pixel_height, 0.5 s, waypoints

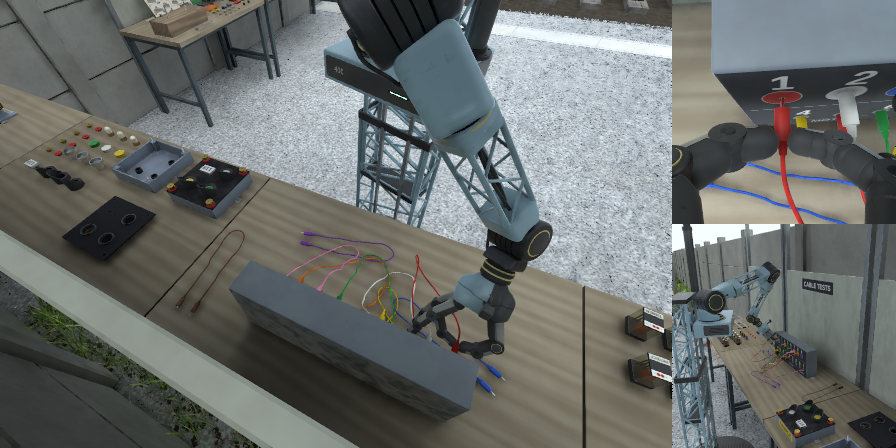R 243 695 205, -34 78 -52, -83 0 55, 6, tips 0 -16 158, 30 95 176, 0 13 161, -30 94 176. Camera 855, -2 78 62, 100 3 0

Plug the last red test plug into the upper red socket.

R454348161500502500494t500505497i500500500m500492495r500500500
